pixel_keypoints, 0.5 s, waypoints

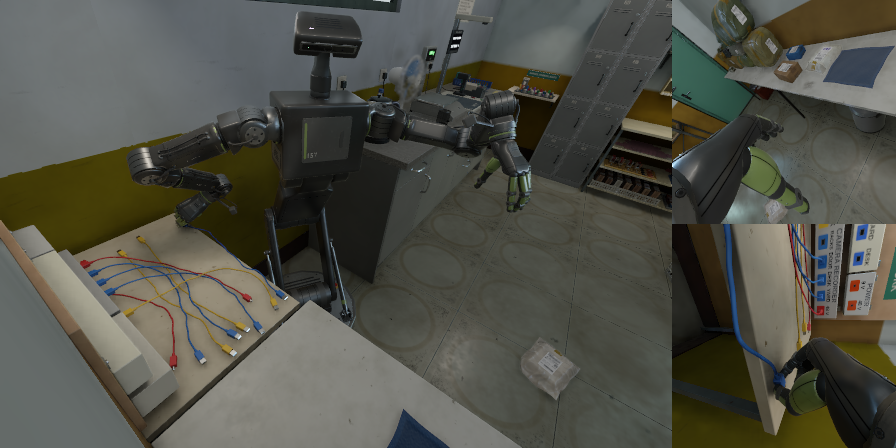R -598 -4 1182, -71 40 58, -34 53 -78, 0, tips 15 37 122, 16 61 125, 7 43 66, -10 40 59, -21 40 54. L 412 -74 790, -9 80 59, -39 -58 72, 96, tips 15 12 123, 21 -106 124, 4 -106 125, -13 -107 122, -28 -104 102. Base. Camera 763, 9 -80 -59

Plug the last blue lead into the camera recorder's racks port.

R360462488346484477344486483t502509497i502488495m500501496r500501497l500502497 L676392500640440500674474500 B500500500
